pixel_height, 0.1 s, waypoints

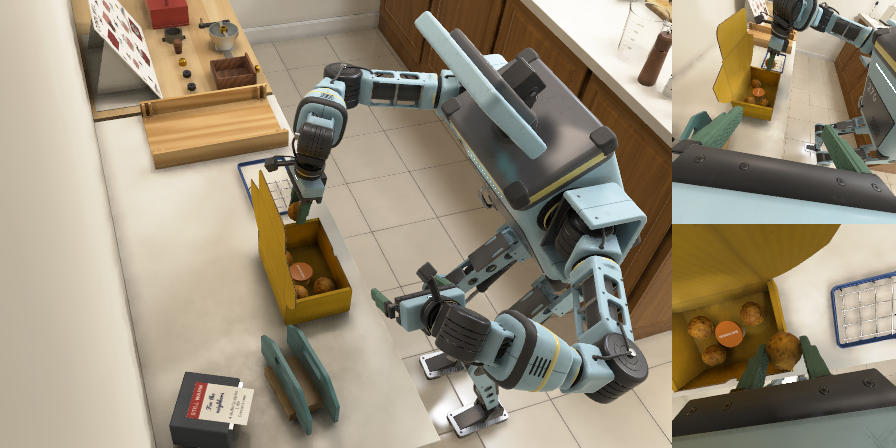R -15 1164 1152, -16 99 -6, -34 0 94, 43. L 193 997 802, -30 50 81, 94 1 34, 110. Base. Camera 1283, 5 72 69, 100 -6 0

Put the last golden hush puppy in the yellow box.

R309227115500500501498 L406287286499500501500 B500499500
